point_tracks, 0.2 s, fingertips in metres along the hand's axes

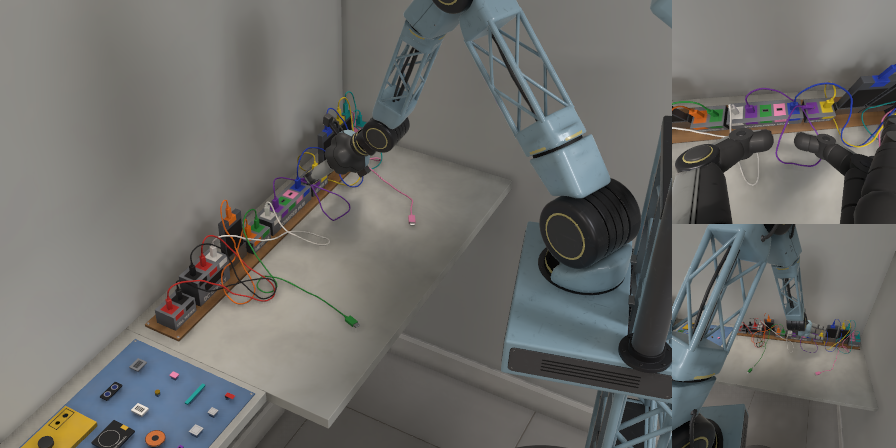R -41 -129 2323, -55 30 78, 62 -48 62, 24, tips 0 -25 158, 30 125 157, 0 23 160, -30 122 159. Base. Camera 2290, -2 -79 -61
0: (345.7, 152.8, 2.229)
1: (312.6, 174.3, 2.309)
2: (324.1, 166.3, 2.337)
3 thumb: (0.000, -0.025, 0.158)
4 index: (0.030, 0.125, 0.157)
5 middle: (0.000, 0.023, 0.160)
6 ring: (-0.030, 0.122, 0.159)
base: (0.000, 0.000, 0.000)

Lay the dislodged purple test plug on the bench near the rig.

0: (336.6, 143.5, 2.232)
1: (311.4, 171.9, 2.317)
2: (323.2, 163.6, 2.342)
3 thumb: (0.000, -0.024, 0.158)
4 index: (0.030, 0.124, 0.157)
5 middle: (0.000, 0.022, 0.160)
6 ring: (-0.030, 0.126, 0.156)
